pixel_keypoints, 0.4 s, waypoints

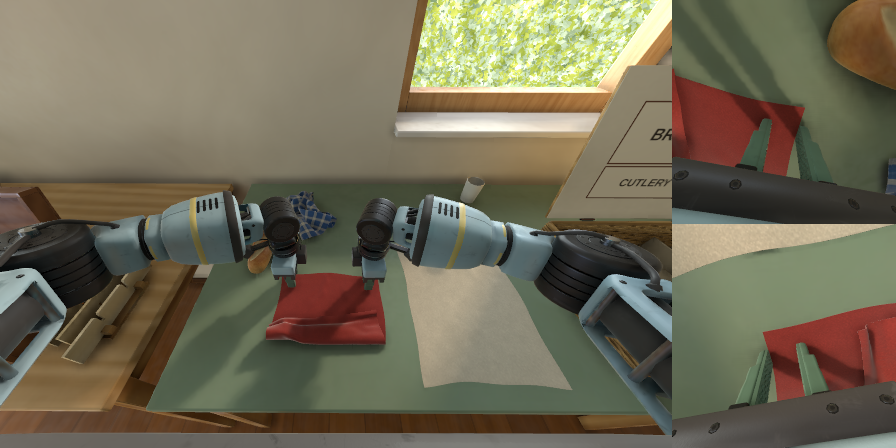R 83 144 585, 1 72 70, 0 70 -72, 30. L -115 139 593, -1 71 70, 0 -70 71, 30. Base. Head 0 45. Camera 530, 0 -71 -70

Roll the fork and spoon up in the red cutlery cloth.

R535538502530570502531594502 L450535502 E500501
